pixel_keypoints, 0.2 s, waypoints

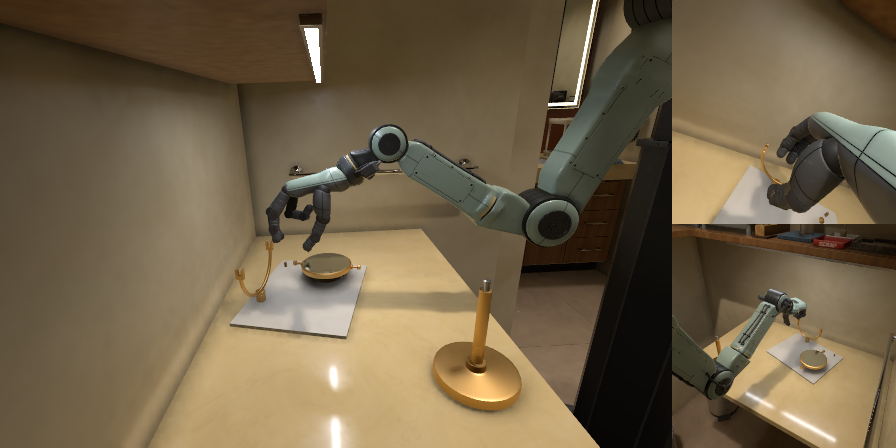R -85 28 670, -28 94 18, -95 -30 10, 43, tips 19 25 149, 30 87 150, 8 88 150, -13 49 80. Base. Camera 426, -4 -94 -33

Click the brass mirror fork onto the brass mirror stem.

R458440535455525556431511554t500503500i500496500m500496500r500500500 B500500500
